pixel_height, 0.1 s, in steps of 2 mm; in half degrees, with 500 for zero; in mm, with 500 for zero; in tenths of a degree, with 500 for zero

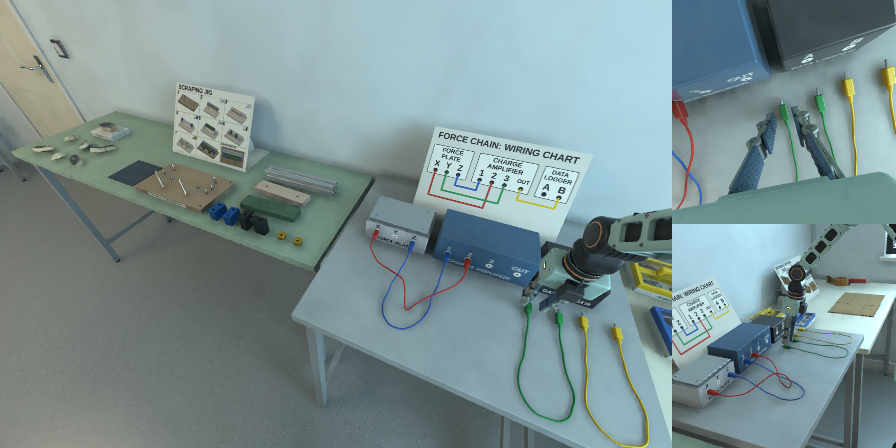R 484 611 375, 10 98 19, 90 -1 -44, 29. Base. Camera 1521, 0 69 73, 100 0 0

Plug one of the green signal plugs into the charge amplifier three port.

R533303448500501501500
